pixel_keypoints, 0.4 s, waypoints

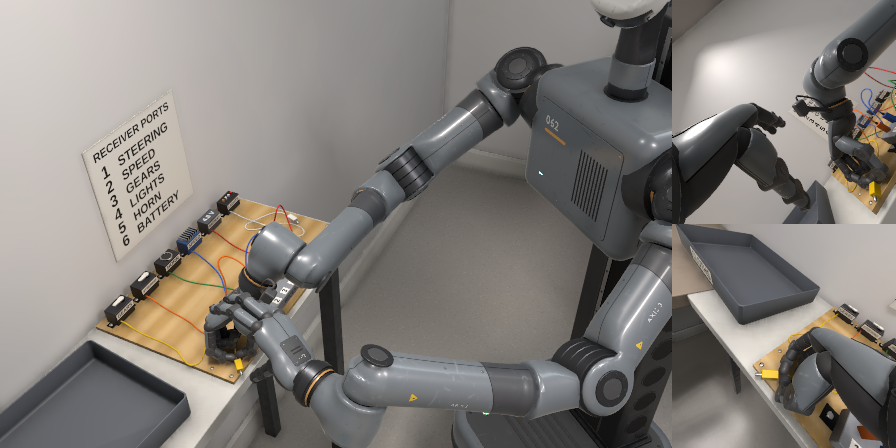R -173 235 1212, 15 92 36, -98 10 15, 0, tips 18 37 108, 24 51 109, 6 44 75, -13 40 66. L -135 172 1043, -73 15 67, 28 96 9, 96, tips 17 13 122, 29 -106 123, 6 -107 125, -18 -107 121. Camera 929, -5 -78 -62

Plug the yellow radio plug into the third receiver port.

R385603504404693504392695504t501507497i500493496m500500495r500500495 L464665500420724500397616499
